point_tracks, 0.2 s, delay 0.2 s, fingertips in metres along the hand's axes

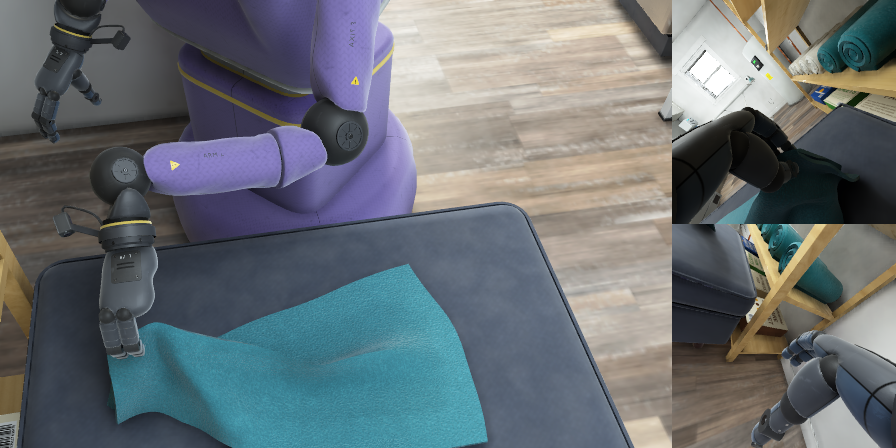R -445 -183 1222, 0 64 77, -57 63 -53, 83, tips 17 -11 104, 26 92 107, 7 92 107. L -248 145 867, 6 86 51, -16 -50 85, 1, tips 18 -28 105, 26 -44 107, 7 -45 107. Camera 1341, 0 -64 -77
0: (50.8, 57.0, 1.130)
1: (94.6, 98.5, 1.249)
2: (48.3, 131.8, 1.195)
3 thumb: (0.017, -0.011, 0.104)
4 index: (0.026, 0.092, 0.107)
5 middle: (0.007, 0.092, 0.107)
10: (106.6, 260.9, 0.806)
11: (129.1, 338.3, 0.876)
12: (127.6, 349.4, 0.859)
13 thumb: (0.018, -0.028, 0.105)
14 index: (0.026, -0.044, 0.107)
15 middle: (0.007, -0.045, 0.107)

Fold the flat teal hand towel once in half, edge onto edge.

0: (50.7, 57.0, 1.130)
1: (94.6, 98.5, 1.249)
2: (48.2, 131.9, 1.195)
10: (111.2, 222.8, 0.862)
11: (131.9, 298.5, 0.932)
12: (130.6, 307.8, 0.915)
13 thumb: (0.019, -0.045, 0.099)
14 index: (0.026, -0.031, 0.100)
15 middle: (0.007, -0.038, 0.103)
